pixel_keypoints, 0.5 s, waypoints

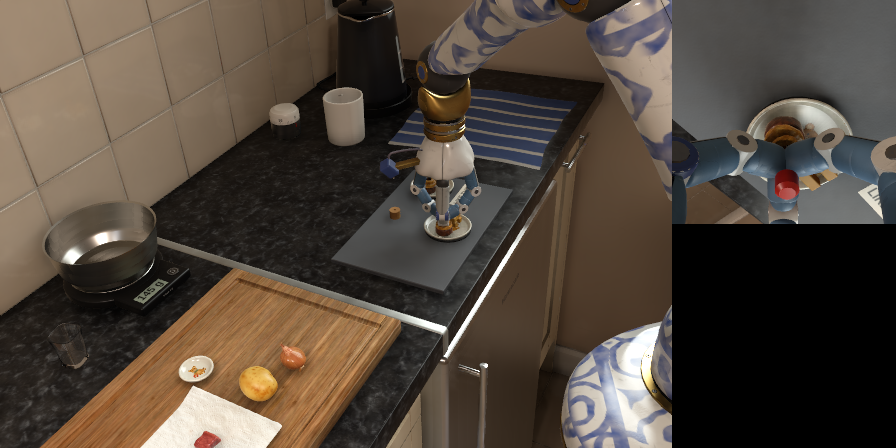R 171 -8 1100, 9 83 55, 19 -56 81, 0, tips 0 -6 132, 7 4 132, -6 3 132. Base. Camera 659, -9 -83 -56

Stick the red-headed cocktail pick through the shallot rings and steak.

R607391500607498498607484503t500494500i505503500m495503500
